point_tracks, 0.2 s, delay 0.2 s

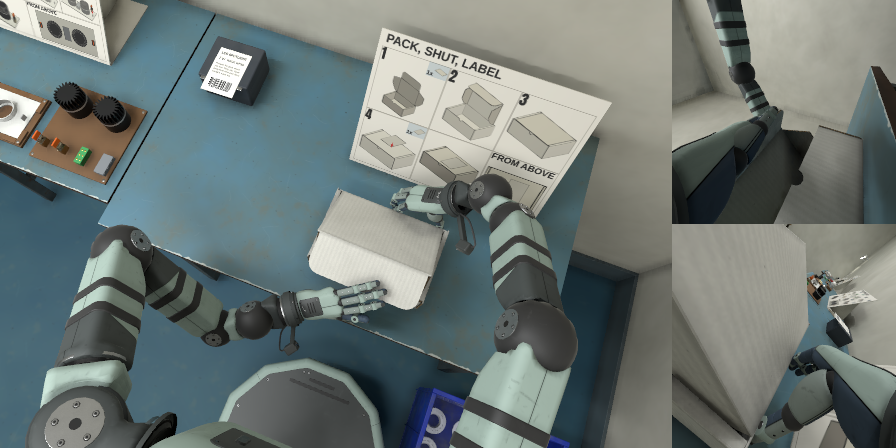R 164 -12 958, 1 35 94, -91 -37 15, 81, tips 13 -10 103, 15 87 105, 3 89 105, -11 90 102. L 43 128 892, 75 -30 58, -59 7 80, 24, tips 46 -87 63, 23 -121 81, 3 -128 87, -14 -120 83. Base. Camera 1777, -1 -30 -95
0: (425.6, 192.7, 0.845)
1: (439.2, 226.2, 0.950)
2: (392.6, 207.7, 0.965)
3: (0.013, -0.010, 0.103)
4: (0.015, 0.087, 0.105)
5: (0.003, 0.089, 0.105)
6: (-0.011, 0.090, 0.102)
10: (307.8, 317.4, 0.822)
11: (350.6, 290.3, 0.909)
12: (365.3, 291.4, 0.874)
13: (0.046, -0.087, 0.063)
14: (0.023, -0.121, 0.081)
15: (0.003, -0.128, 0.087)
16: (-0.014, -0.120, 0.083)
base: (0.000, 0.000, 0.000)

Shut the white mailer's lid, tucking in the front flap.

0: (403.7, 185.4, 0.841)
1: (436.4, 223.7, 0.922)
2: (390.1, 208.8, 0.965)
3: (0.017, -0.010, 0.103)
4: (0.022, 0.091, 0.104)
5: (0.003, 0.090, 0.105)
10: (309.6, 316.1, 0.816)
11: (345.5, 296.4, 0.918)
12: (362.1, 294.6, 0.888)
13: (0.046, -0.088, 0.063)
15: (0.003, -0.127, 0.087)
16: (-0.016, -0.116, 0.088)
